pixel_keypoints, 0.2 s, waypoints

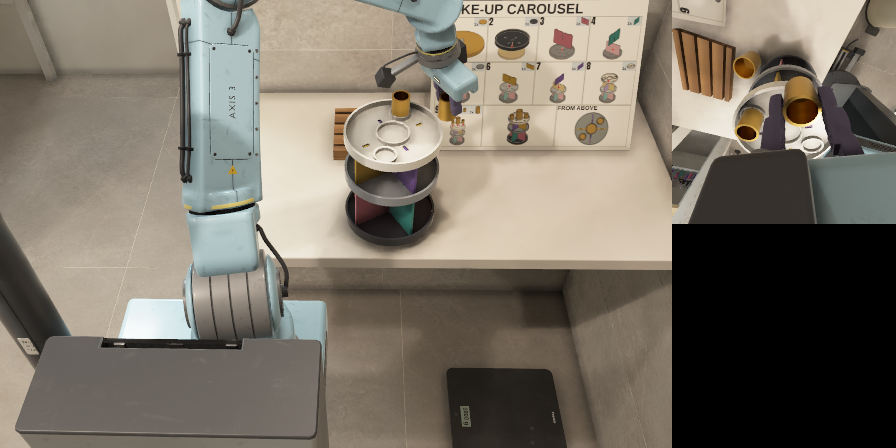R 180 -214 1149, 22 57 79, 47 65 -60, 30. Camera 996, -3 -66 -75

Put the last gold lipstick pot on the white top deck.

R575219469581302464587311480
